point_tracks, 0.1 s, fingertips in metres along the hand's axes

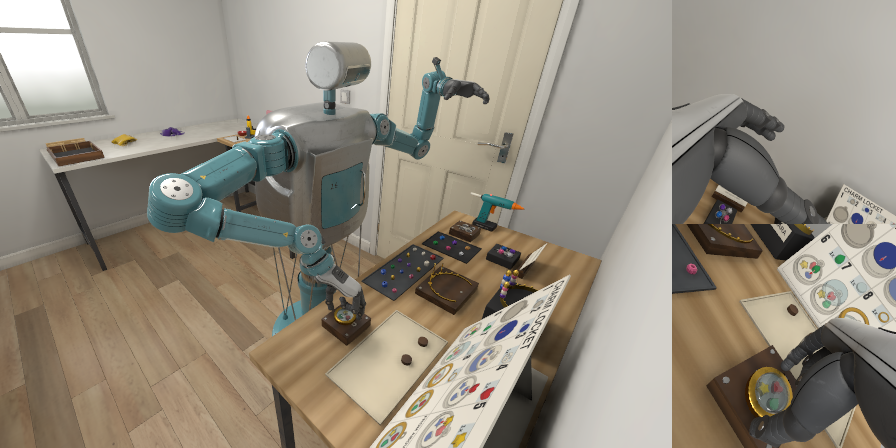R 23 222 802, -2 87 49, 91 22 -35, 41, tips 15 8 124, 16 85 126, 6 43 74. L 418 -407 1007, -26 67 -70, -96 -12 24, 96, tips 15 12 123, 21 -106 124, 4 -106 125. Base. Camera 636, 0 -87 -49
0: (345.5, 272.5, 0.743)
1: (333.2, 306.0, 0.813)
2: (355.1, 313.4, 0.791)
3 thumb: (0.015, 0.008, 0.124)
4 index: (0.016, 0.085, 0.126)
5 middle: (0.006, 0.043, 0.074)
10: (463.9, 83.3, 1.091)
11: (446.1, 96.1, 1.021)
12: (484.5, 96.8, 0.993)
13 thumb: (0.015, 0.012, 0.123)
14 index: (0.021, -0.106, 0.124)
15 middle: (0.004, -0.106, 0.125)
base: (0.000, 0.000, 0.000)

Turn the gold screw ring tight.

0: (345.4, 272.9, 0.741)
1: (332.4, 308.9, 0.804)
2: (356.1, 311.1, 0.798)
3 thumb: (0.015, 0.009, 0.124)
5 middle: (0.006, 0.044, 0.074)
10: (463.9, 83.3, 1.091)
11: (446.2, 96.1, 1.021)
12: (484.6, 96.9, 0.993)
